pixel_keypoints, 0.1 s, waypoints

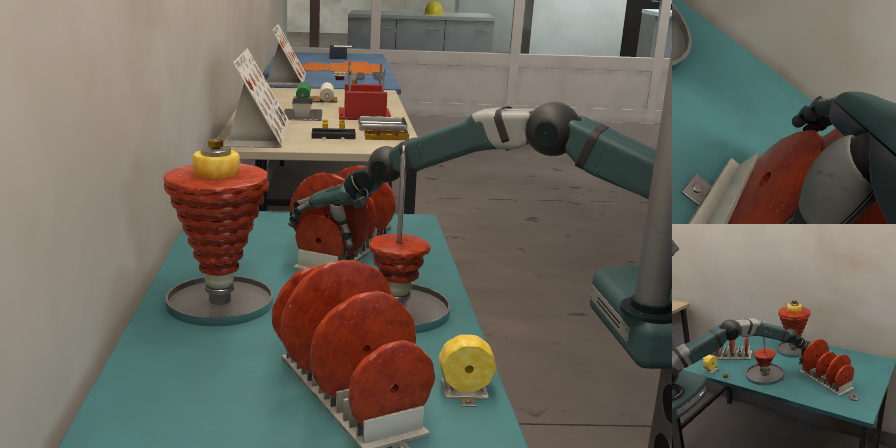R -35 25 1768, -16 88 45, -88 -34 34, 96, tips 15 -24 116, 21 118 116, 4 119 117. Base. Camera 665, 2 -95 -31

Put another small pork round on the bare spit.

R492444501506529501461503501t500505503i500493505m500493506 B500500500
